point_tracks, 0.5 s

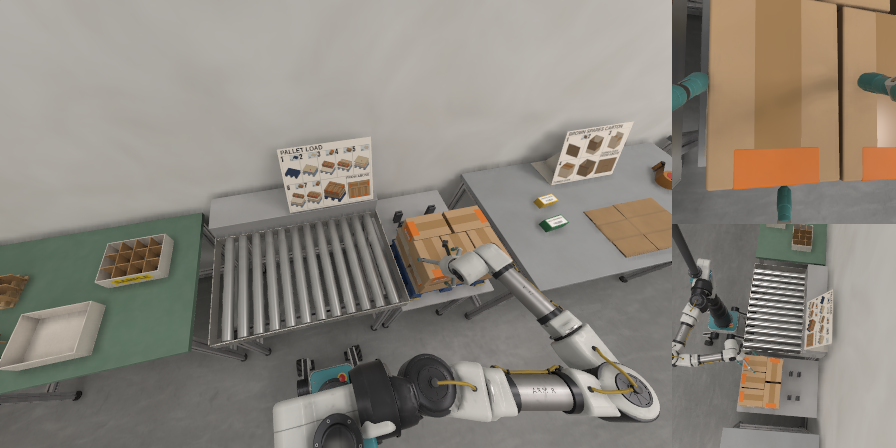R 425 165 1007, 13 12 99, 97 21 -15, 147, tips 0 -80 200, 69 40 199, -69 40 200. Base. Head -12 57. Camera 1066, -1 -54 -84
0: (447.8, 264.5, 0.889)
1: (417.6, 258.3, 1.020)
2: (459.4, 267.8, 0.995)
3: (0.000, -0.080, 0.200)
4: (0.069, 0.040, 0.199)
5: (-0.069, 0.040, 0.200)
base: (0.000, 0.000, 0.000)
head: (-0.209, 0.993)

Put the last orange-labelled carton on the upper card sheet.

0: (454.1, 259.9, 0.848)
1: (420.1, 253.7, 0.979)
2: (466.9, 264.4, 0.954)
3: (0.000, -0.086, 0.201)
4: (0.075, 0.043, 0.199)
5: (-0.075, 0.043, 0.199)
